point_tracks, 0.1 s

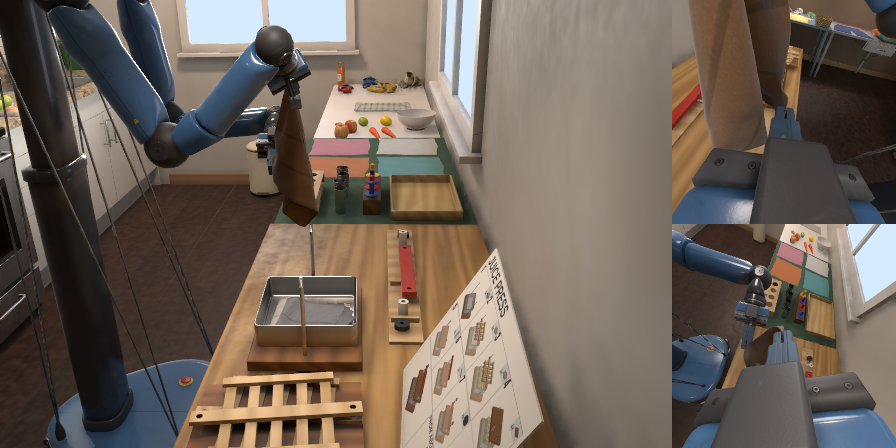R -100 -310 1375, 9 15 98, 87 -49 0, 2. L -158 -142 1511, 2 67 -74, -100 3 0, 2. Base. Camera 709, -3 -92 -40
0: (282.5, 66.5, 1.256)
1: (287.4, 90.3, 1.375)
2: (295.7, 85.6, 1.375)
10: (274.8, 139.6, 1.600)
11: (268.0, 166.8, 1.511)
12: (276.6, 166.5, 1.511)
base: (0.000, 0.000, 0.000)

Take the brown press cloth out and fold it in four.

0: (277.6, 69.2, 1.257)
1: (285.2, 94.0, 1.374)
2: (292.9, 89.7, 1.374)
10: (273.9, 134.0, 1.604)
11: (269.5, 163.7, 1.522)
12: (277.3, 163.1, 1.522)
